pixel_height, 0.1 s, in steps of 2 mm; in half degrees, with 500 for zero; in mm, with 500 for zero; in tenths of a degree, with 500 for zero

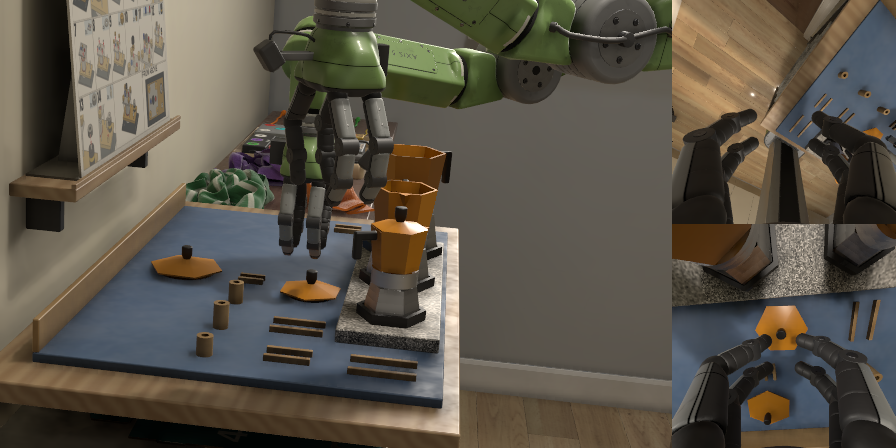R -11 413 1404, 1 100 0, -16 0 -99, 26, tips 18 -21 147, 18 21 147, -18 20 146, -18 -21 147. L 15 243 1050, 0 100 0, -48 0 88, 61, tips 18 38 146, 18 -38 147, -18 -38 147, -18 38 147. Base. Camera 1329, 2 26 96, 100 -8 0

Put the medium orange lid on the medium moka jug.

R301251450500501501501t500499500i500500500m500499500r500501500 L330180543500500500500t500500500i500499500m500500500r500500500 B500500500
